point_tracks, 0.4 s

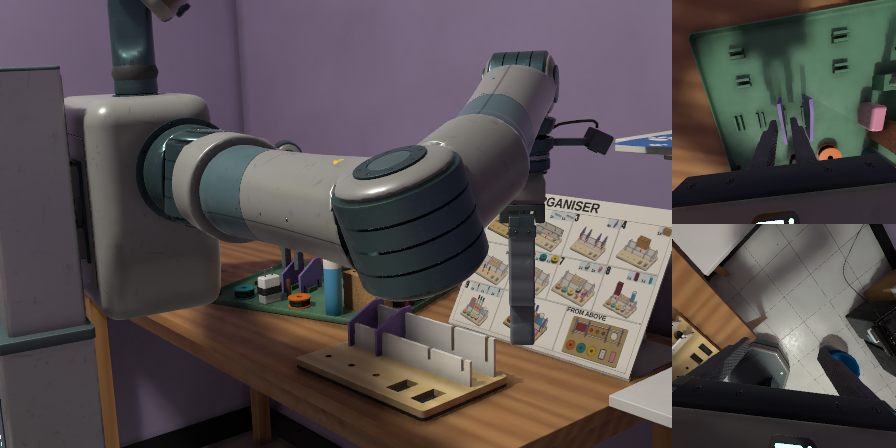R 212 102 949, 5 98 20, -19 20 -96, 128. L -103 95 1985, 5 98 20, 84 7 -53, 24. Base. Camera 1269, -4 -98 -20
0: (519.6, 209.1, 0.926)
1: (518.4, 293.7, 1.020)
2: (521.5, 333.4, 0.878)
10: (289.0, 213.5, 1.961)
11: (299.4, 263.6, 1.973)
12: (284.4, 261.8, 1.996)
base: (0.000, 0.000, 0.000)

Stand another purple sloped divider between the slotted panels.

0: (519.6, 209.3, 0.925)
1: (518.3, 293.7, 1.020)
2: (521.4, 333.6, 0.878)
10: (289.1, 217.3, 1.963)
11: (299.5, 267.2, 1.975)
12: (284.5, 265.5, 1.998)
